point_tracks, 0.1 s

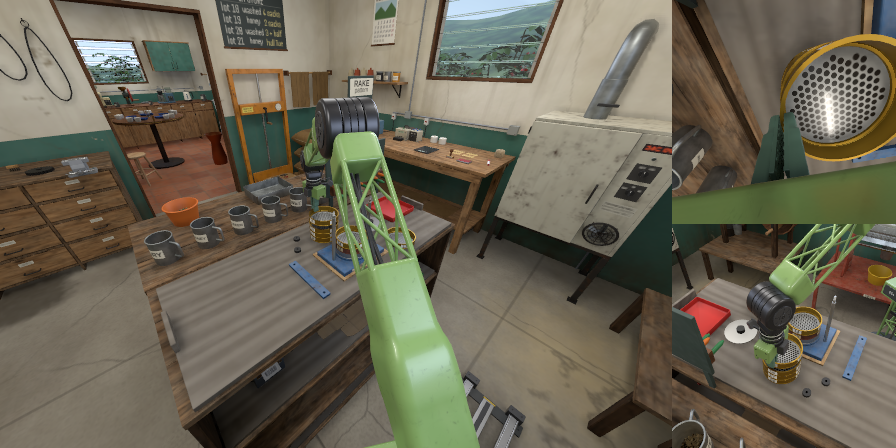R -97 -58 1117, 0 84 55, 65 41 -63, 4. Base. Head -10 33. Camera 681, 0 -84 -55
0: (312.9, 186.8, 1.051)
1: (312.7, 209.6, 1.124)
2: (315.8, 211.5, 1.109)
base: (0.000, 0.000, 0.000)
head: (-0.176, 0.576)

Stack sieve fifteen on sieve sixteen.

0: (312.9, 187.6, 1.053)
1: (312.9, 210.4, 1.125)
2: (315.5, 212.1, 1.113)
